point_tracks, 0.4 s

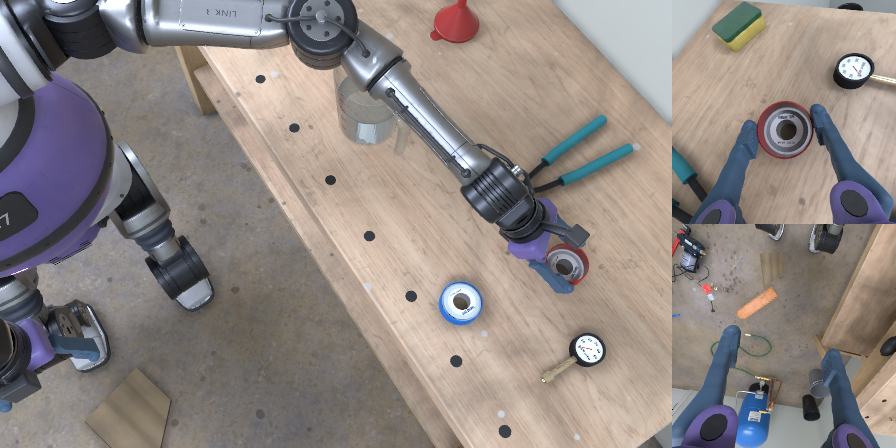R -355 183 790, 0 38 93, 85 -49 20, 100. L 355 59 992, 67 50 55, -36 86 -35, 64. Camera 984, 0 -38 -93
0: (-2.2, 354.0, 0.678)
1: (-1.7, 399.6, 0.777)
2: (90.4, 346.8, 0.802)
10: (526.3, 222.3, 0.927)
11: (559.5, 286.0, 0.978)
12: (572.3, 237.9, 1.007)

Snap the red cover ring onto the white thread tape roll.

0: (-2.1, 354.0, 0.679)
1: (-1.7, 399.5, 0.777)
2: (90.4, 346.7, 0.802)
10: (531.6, 225.2, 0.927)
11: (558.8, 286.6, 0.986)
12: (570.8, 241.3, 1.014)
